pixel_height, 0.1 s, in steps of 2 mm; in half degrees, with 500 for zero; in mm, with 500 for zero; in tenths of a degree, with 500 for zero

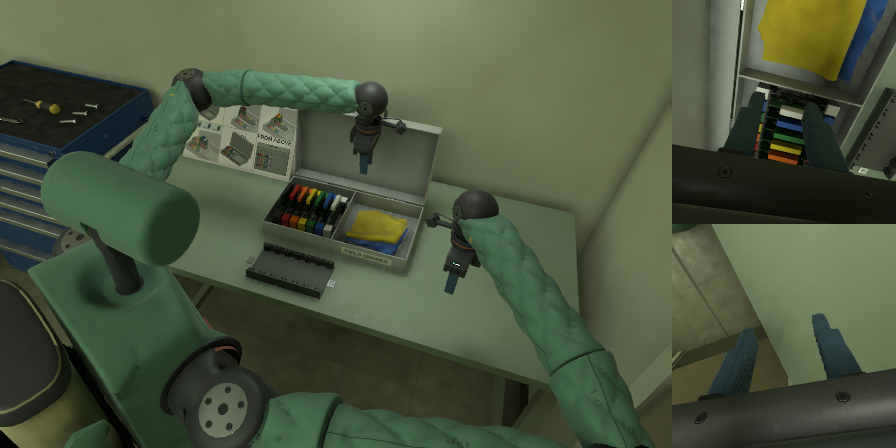R 295 803 687, 0 100 0, 46 0 89, 50. L 108 755 1059, 3 100 8, -33 9 -94, 35. Base. Camera 1835, 2 68 73, 100 -3 0

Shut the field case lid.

R453279516 L364149560500500500500 B500500500
